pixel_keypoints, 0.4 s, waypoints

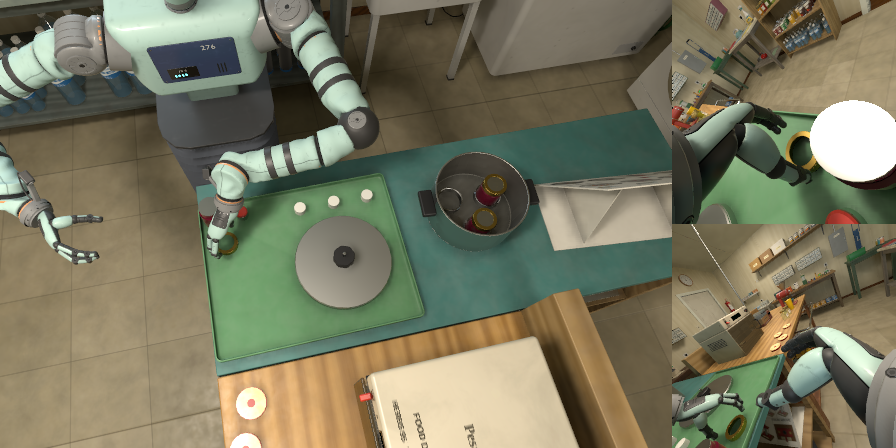R -509 28 949, 95 5 31, 7 92 -39, 67, tips 13 0 104, 18 79 105, 3 79 105. L -276 36 1104, -3 39 92, 36 -85 37, 67, tips 13 1 105, 18 -79 105, 3 -79 106. Base. Camera 1085, 3 -39 -92

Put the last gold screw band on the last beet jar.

R194514500262492499257545501t500499500i500501500m500500500 L380499528397506524382547527t500500500i500501500m500500500 B500500500
